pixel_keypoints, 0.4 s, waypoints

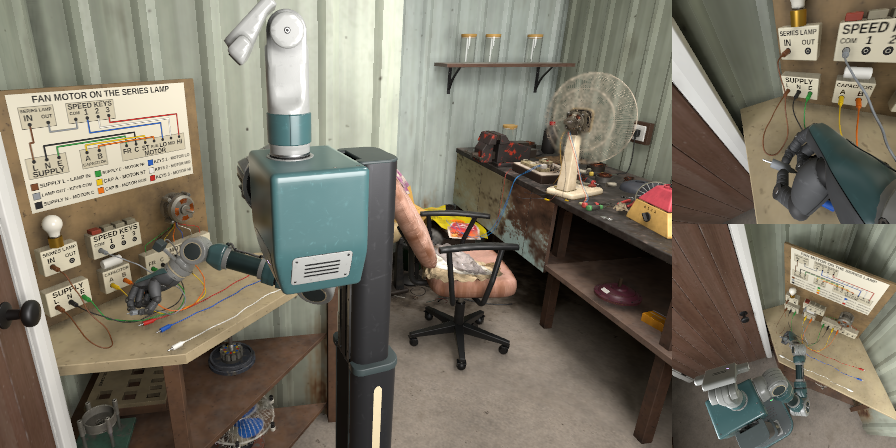R -503 232 1203, -25 92 -30, -87 -8 48, 1, tips 17 34 106, 19 56 108, 6 45 63, -10 43 56, -22 42 51. Base. Camera 1520, 0 -94 -35

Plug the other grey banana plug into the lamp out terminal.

R326559484301622475299621475t501506498i501495497m500500500r500500500l500500500 B500500500
